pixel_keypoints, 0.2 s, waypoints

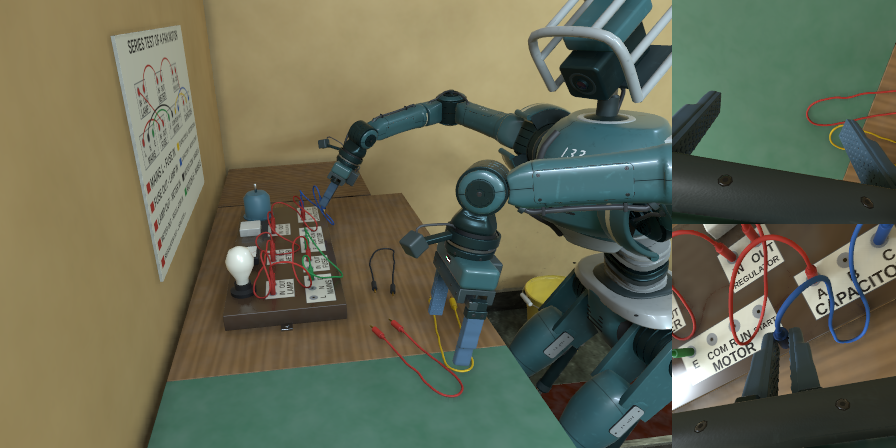R -30 -62 1433, -48 82 30, 17 -24 95, 11. L 156 146 727, -14 92 37, -10 -38 92, 110. Base. Camera 595, -5 -92 -38

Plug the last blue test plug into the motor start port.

R503418483476471490477467482 L629539502598620501626698501 B500500500
